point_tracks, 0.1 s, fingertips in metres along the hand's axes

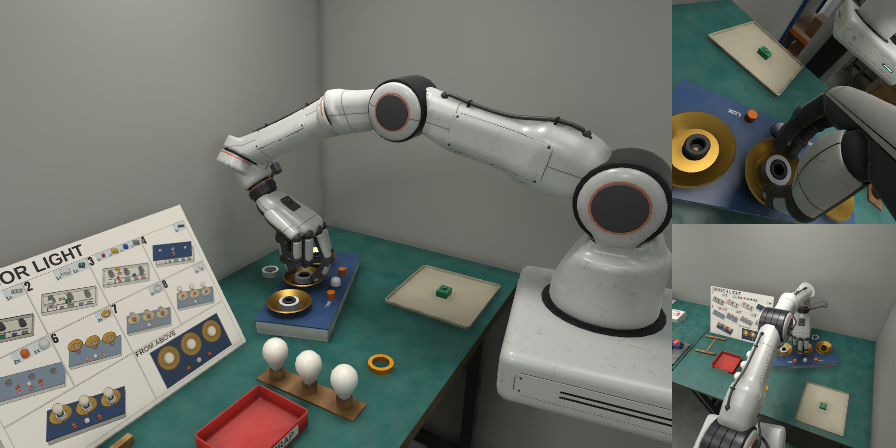R -73 104 1154, 2 92 38, 89 15 -42, 46, tips 21 33 176, 33 101 178, 8 100 178, -14 58 94, -30 56 85. Base. Camera 594, -1 -93 -37
0: (300.5, 219.8, 1.108)
1: (290.8, 265.3, 1.168)
2: (315.8, 270.8, 1.140)
3 thumb: (0.021, 0.033, 0.176)
4 index: (0.033, 0.101, 0.178)
5 middle: (0.008, 0.100, 0.178)
6 ring: (-0.014, 0.058, 0.094)
7 little: (-0.030, 0.056, 0.085)
base: (0.000, 0.000, 0.000)

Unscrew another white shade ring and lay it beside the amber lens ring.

0: (301.7, 219.6, 1.108)
1: (295.6, 263.4, 1.177)
2: (312.0, 273.2, 1.130)
3 thumb: (0.021, 0.035, 0.176)
4 index: (0.033, 0.099, 0.178)
5 middle: (0.008, 0.098, 0.178)
7 little: (-0.029, 0.056, 0.085)
